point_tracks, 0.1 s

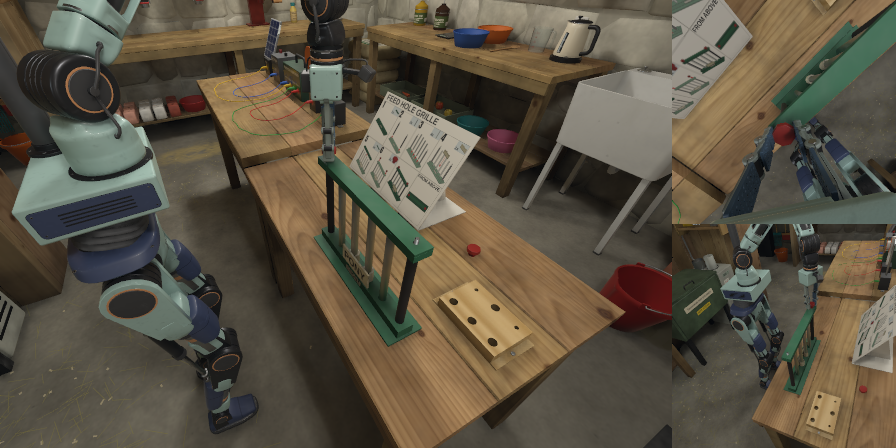R -16 -176 716, 1 76 65, -5 65 -76, 33. Base. Camera 621, -1 -76 -65
0: (326.8, 93.6, 0.638)
1: (328.8, 141.9, 0.736)
2: (327.4, 152.6, 0.696)
base: (0.000, 0.000, 0.000)

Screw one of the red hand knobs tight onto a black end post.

0: (327.1, 92.1, 0.636)
1: (329.2, 143.9, 0.722)
2: (327.8, 147.8, 0.707)
